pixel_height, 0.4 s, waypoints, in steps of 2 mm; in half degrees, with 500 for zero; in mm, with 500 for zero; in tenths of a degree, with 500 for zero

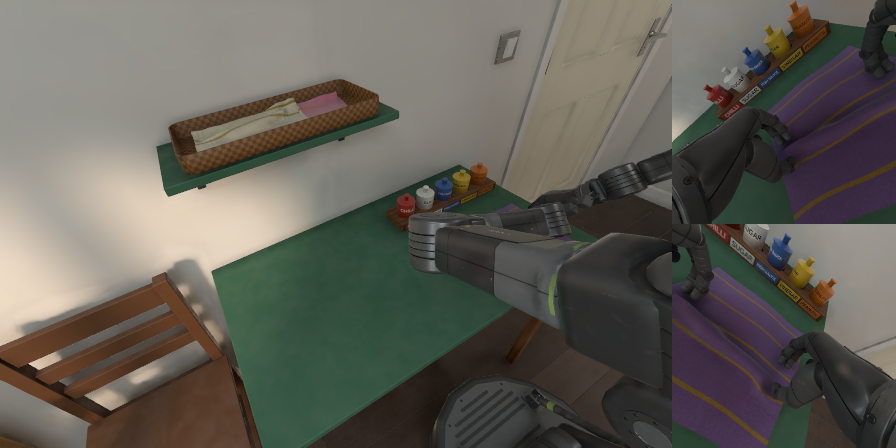R 553 652 671, -4 100 -3, -53 0 85, 30, tips 15 24 123, 23 68 124, 6 68 124, -10 40 64, -22 39 58. L 383 652 588, 4 100 4, 40 2 -92, 26, tips 15 -27 123, 24 -68 125, 7 -68 125, -9 -40 65, -21 -39 59. Base. Camera 1416, -7 66 75, 100 10 0

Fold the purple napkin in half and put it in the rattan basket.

R541223381501500500471t501518497i499491500m500491499r500500496l501501497 L493249380500500500512t500510502i500500500m500497502r500500500l500500499 B500500500
